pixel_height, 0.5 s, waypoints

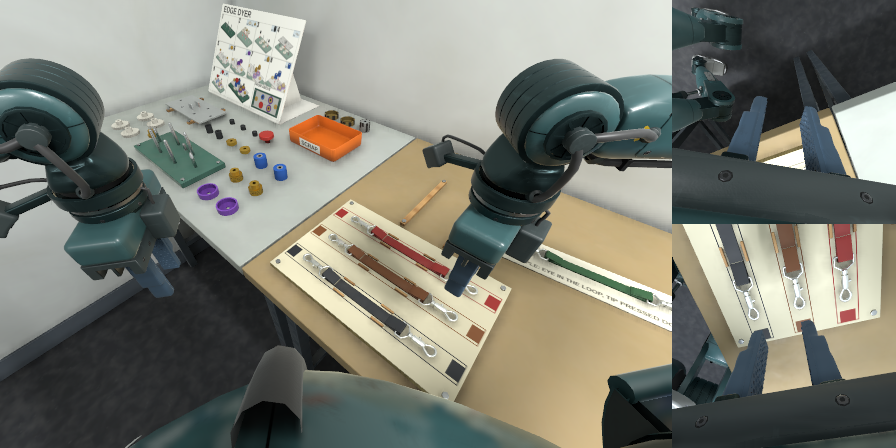R 160 304 209, 0 100 0, 67 0 74, 32. L -216 304 210, 0 100 0, -19 0 98, 32. Base. Camera 445, 0 71 70, 100 0 0

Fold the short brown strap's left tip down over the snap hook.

done
